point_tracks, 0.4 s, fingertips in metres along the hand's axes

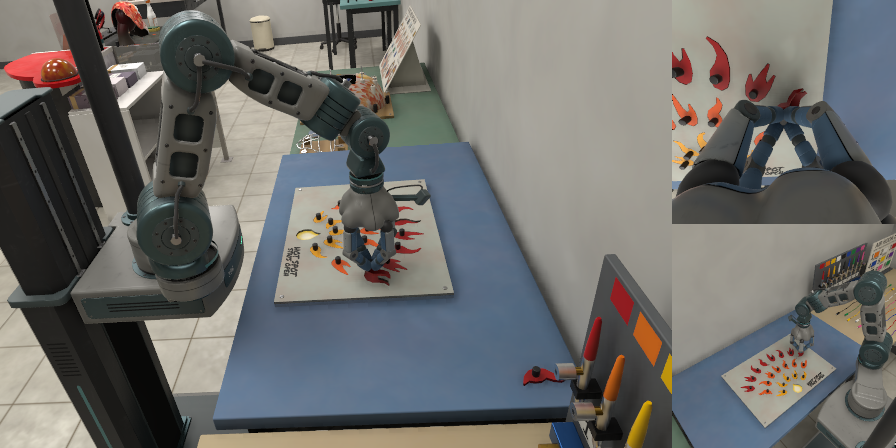R 68 68 985, 9 84 53, -77 39 -50, 6, tips 0 -12 156, 11 0 157, 0 13 157, -14 0 157. Base. Camera 642, -9 -84 -53
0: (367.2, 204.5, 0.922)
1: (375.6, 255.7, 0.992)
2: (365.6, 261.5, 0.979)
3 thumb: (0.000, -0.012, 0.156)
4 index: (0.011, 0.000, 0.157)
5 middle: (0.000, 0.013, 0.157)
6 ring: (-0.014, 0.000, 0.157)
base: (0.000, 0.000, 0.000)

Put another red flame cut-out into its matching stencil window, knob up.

0: (366.8, 204.5, 0.924)
1: (374.0, 256.1, 0.993)
2: (366.3, 260.5, 0.983)
3 thumb: (0.000, -0.003, 0.152)
4 index: (-0.005, 0.000, 0.148)
5 middle: (0.000, -0.002, 0.148)
6 ring: (0.001, 0.000, 0.148)
